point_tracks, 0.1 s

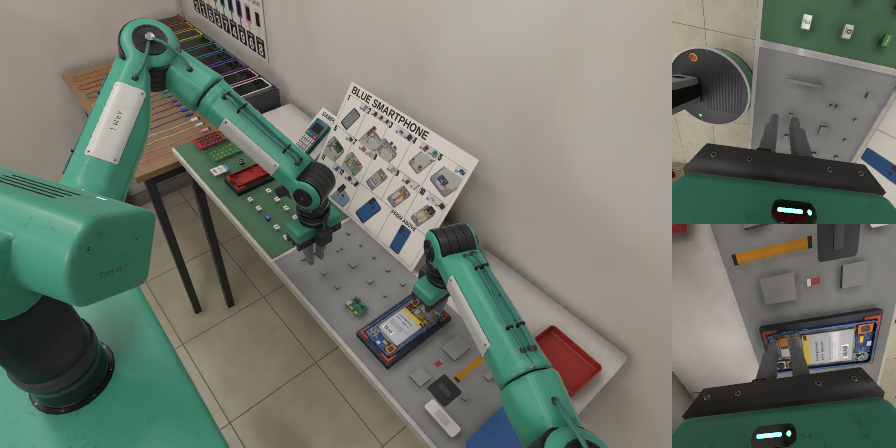R 203 179 933, 2 68 74, -79 47 -40, 18. L -48 72 1013, -2 70 71, 79 -43 44, 17. Base. Camera 839, 1 -70 -71
0: (441.9, 275.0, 0.845)
1: (439.4, 304.3, 0.940)
2: (426.6, 314.2, 0.925)
10: (312.6, 217.2, 0.927)
11: (320.3, 251.2, 1.021)
12: (306.9, 258.9, 1.004)
base: (0.000, 0.000, 0.000)

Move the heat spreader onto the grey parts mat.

0: (441.3, 274.5, 0.848)
1: (438.9, 303.6, 0.945)
2: (426.3, 313.4, 0.930)
10: (312.6, 217.2, 0.927)
11: (320.4, 251.2, 1.021)
12: (306.9, 259.0, 1.004)
